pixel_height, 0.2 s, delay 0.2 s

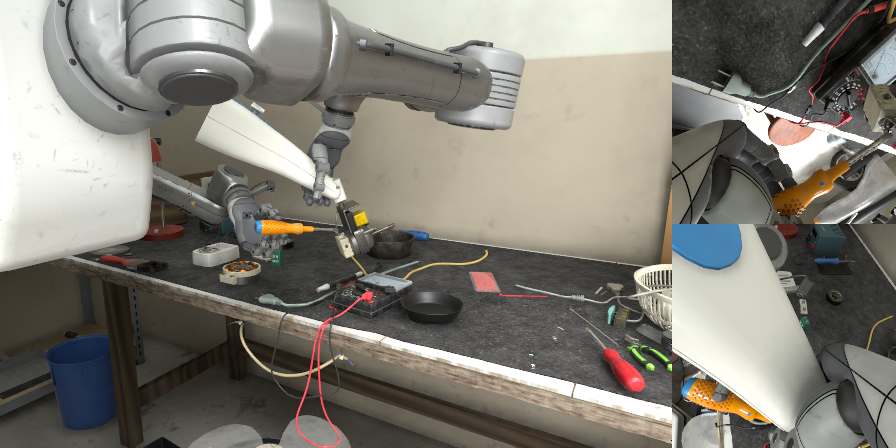R -40 167 978, -7 89 -46, -31 42 85, 3, tips 18 43 130, 25 65 133, 6 59 131, -11 66 129. L -115 222 953, 56 -22 -80, -4 -97 24, 21, tips 15 -30 133, 25 -66 135, 7 -69 134, -10 -68 130. Camera 389, 0 22 98, 100 1 0

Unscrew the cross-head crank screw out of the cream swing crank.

R315196226501500499497t491523490i499491498m500497499r500493498 L285229172487465497485t493462484i498515494m499510496r500505499
